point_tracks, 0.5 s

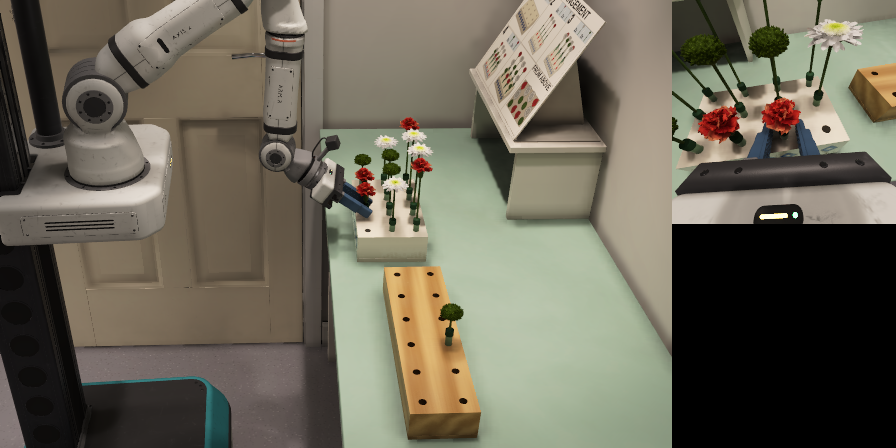R 63 -37 1697, 82 51 27, -5 53 -84, 32. Base. Camera 1750, 2 -85 -53
0: (318.0, 175.9, 1.664)
1: (364.8, 199.4, 1.719)
2: (364.3, 211.9, 1.675)
base: (0.000, 0.000, 0.000)

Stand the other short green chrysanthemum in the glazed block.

0: (300.8, 166.7, 1.653)
1: (348.6, 190.7, 1.706)
2: (347.5, 203.2, 1.663)
